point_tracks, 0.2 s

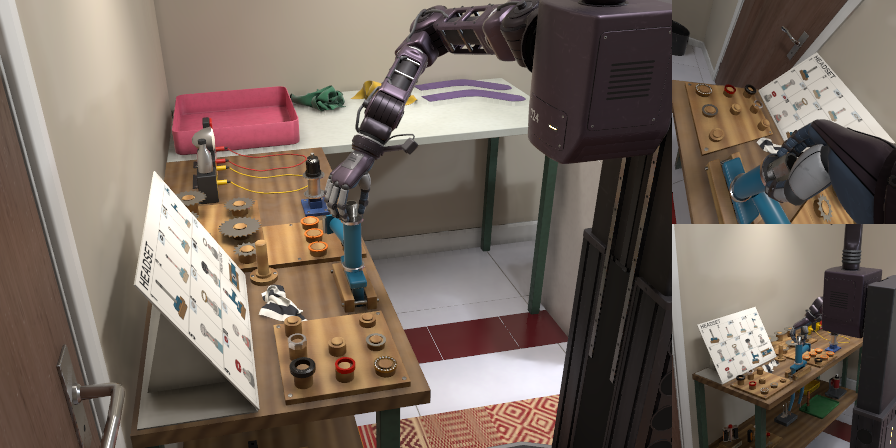R 32 -22 1289, 3 89 45, -76 31 -57, 31, tips 12 17 105, 18 61 105, 3 61 105, -11 61 103, -23 63 92. Base. Camera 1557, -4 -89 -46
0: (350.4, 153.5, 1.235)
1: (361.3, 207.7, 1.303)
2: (341.7, 215.7, 1.274)
3: (0.012, 0.017, 0.105)
4: (0.018, 0.061, 0.105)
5: (0.003, 0.061, 0.105)
6: (-0.011, 0.061, 0.103)
7: (-0.023, 0.063, 0.092)
base: (0.000, 0.000, 0.000)

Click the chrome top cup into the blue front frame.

0: (350.1, 157.6, 1.239)
1: (361.4, 211.2, 1.308)
2: (342.2, 219.4, 1.280)
3: (0.012, 0.018, 0.104)
6: (-0.011, 0.062, 0.102)
